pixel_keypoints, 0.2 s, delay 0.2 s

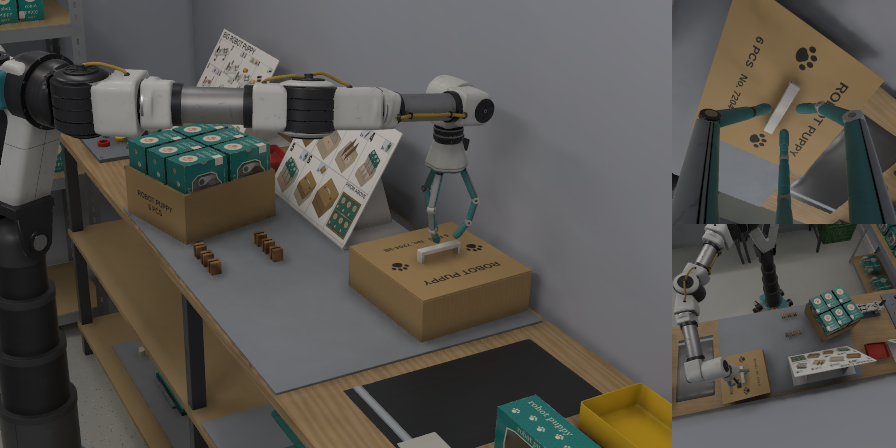R 220 18 2122, -1 91 41, 50 36 -79, 41, tips 0 -27 200, 23 14 199, -23 14 200. Base. Camera 1044, 1 -91 -41

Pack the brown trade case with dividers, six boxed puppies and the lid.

R607436502594507503614525500t500500500i500500500m500500500 B500500500
